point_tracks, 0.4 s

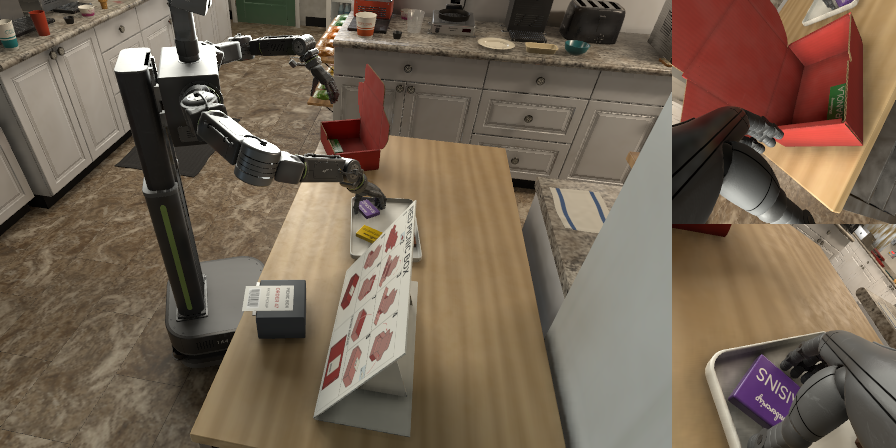R 98 -52 1429, -3 77 64, 86 -30 40, 66, tips 13 0 105, 18 78 106, 3 79 105, -10 79 102, -23 78 91. L -53 -489 1758, -2 77 64, -81 -39 44, 81, tips 12 11 103, 18 -89 104, 4 -89 105, -11 -90 102, -23 -88 86. Base. Camera 1757, 3 -77 -63
0: (368.8, 174.5, 1.352)
1: (354.5, 210.4, 1.411)
2: (377.4, 202.6, 1.446)
3: (0.013, 0.000, 0.105)
4: (0.018, 0.078, 0.106)
5: (0.003, 0.079, 0.105)
6: (-0.010, 0.079, 0.102)
7: (-0.023, 0.078, 0.091)
10: (321.5, 66.1, 1.681)
11: (311.1, 93.3, 1.780)
12: (331.9, 100.2, 1.736)
13: (0.012, 0.011, 0.103)
14: (0.018, -0.089, 0.104)
15: (0.004, -0.089, 0.105)
16: (-0.011, -0.090, 0.102)
17: (-0.023, -0.088, 0.086)
base: (0.000, 0.000, 0.000)

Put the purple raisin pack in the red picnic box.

0: (368.9, 174.6, 1.353)
1: (355.9, 210.1, 1.414)
2: (375.9, 203.2, 1.445)
3: (0.013, 0.006, 0.105)
4: (0.018, 0.073, 0.106)
5: (0.003, 0.074, 0.106)
6: (-0.010, 0.071, 0.102)
7: (-0.023, 0.071, 0.092)
10: (321.6, 66.1, 1.681)
11: (311.3, 93.3, 1.780)
12: (332.0, 100.3, 1.736)
16: (-0.010, -0.089, 0.102)
17: (-0.024, -0.088, 0.086)
